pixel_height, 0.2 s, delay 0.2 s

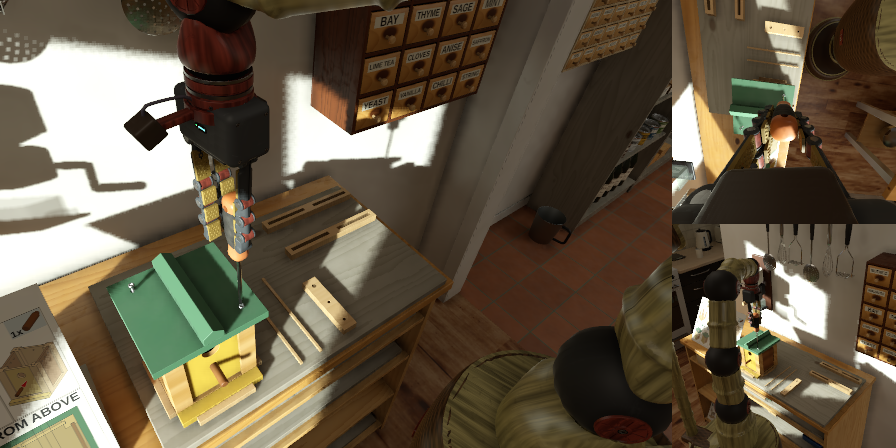R -93 378 392, 0 100 -1, 75 0 -66, 31. Base. Camera 739, 7 67 74, 100 -10 0

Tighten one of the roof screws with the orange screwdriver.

R234228362499399501469 B500500500
